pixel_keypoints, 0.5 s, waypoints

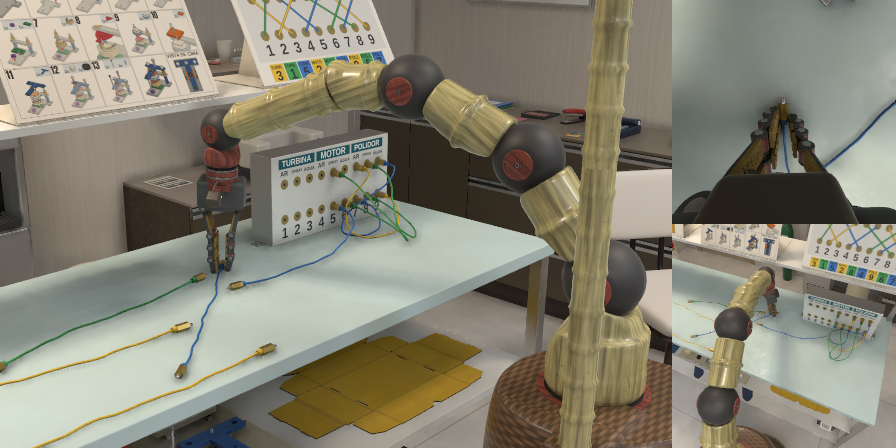R -232 75 1821, -5 92 38, 100 6 -1, 13. Base. Camera 1467, 0 -95 -30

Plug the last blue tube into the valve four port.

R422410477414494478424494480 B500500500
